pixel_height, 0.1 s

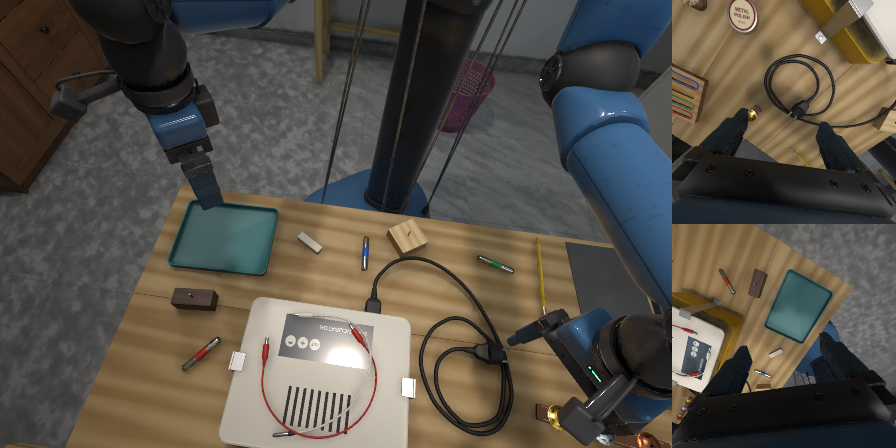R -174 379 289, -2 100 -5, -51 3 86, 94. L 287 455 41, -2 100 -3, -42 2 91, 94. Base. Camera 628, 4 87 49, 100 -4 0

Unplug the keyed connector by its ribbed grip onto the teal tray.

R193171248500500499500 L544374173500500499500 B498517500
